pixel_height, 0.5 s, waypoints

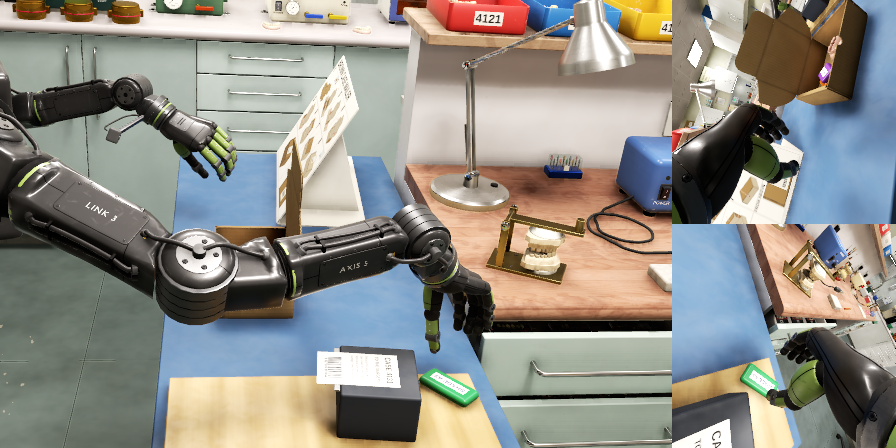R 217 667 1056, 10 99 -7, 63 -1 78, 58, tips 15 10 124, 21 84 125, 4 83 125, -13 84 122, -28 86 109. L -197 651 1568, 47 86 21, -75 27 60, 42, tips 15 -18 124, 21 -75 125, 4 -75 125, -13 -76 121, -28 -78 109. Base. Camera 778, 3 43 90, 100 -8 0

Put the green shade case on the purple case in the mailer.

R447379034509504512501t500500500i500500500m500500500r500500500l500500500 L212172127500500500499t500501499i500501500m500500500r500500500l501500499 B500500500
